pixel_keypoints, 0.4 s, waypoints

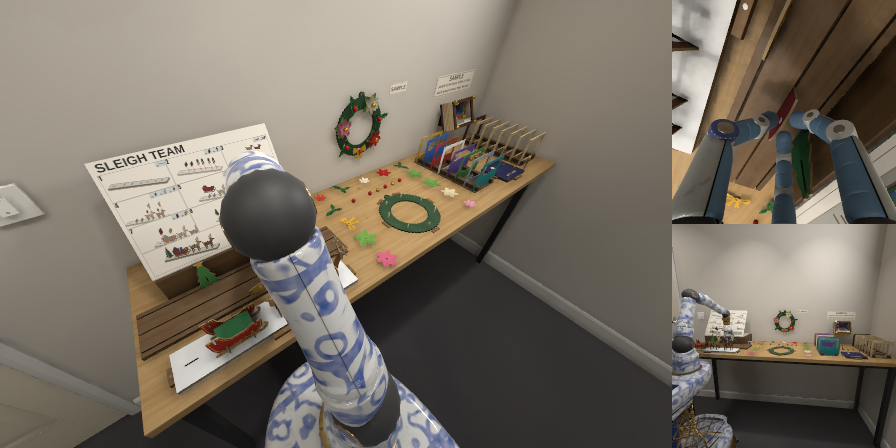R -177 84 721, 0 74 67, -58 -55 60, 16, tips 0 -16 147, 14 8 147, -14 8 147. Base. Head -38 42. Camera 613, 0 -74 -67

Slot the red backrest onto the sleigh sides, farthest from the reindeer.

R432499507442549507437538506t500500500i500500500m500500500 B500500500
